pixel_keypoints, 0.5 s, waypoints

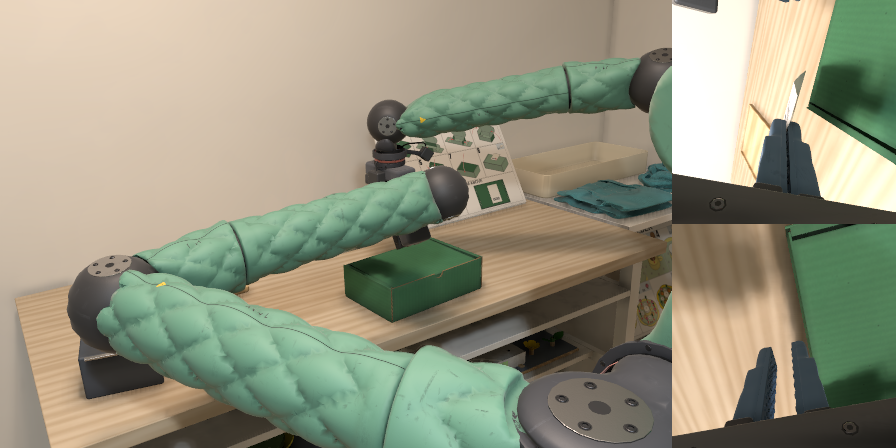R 116 -9 1353, 5 94 34, 56 26 -78, 15. L 76 6 1181, -41 25 87, 30 94 -13, 0. Base. Camera 566, -5 -94 -33

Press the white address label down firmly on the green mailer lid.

R553410501549489500560496500 L634456554596490547592476547 B500500500
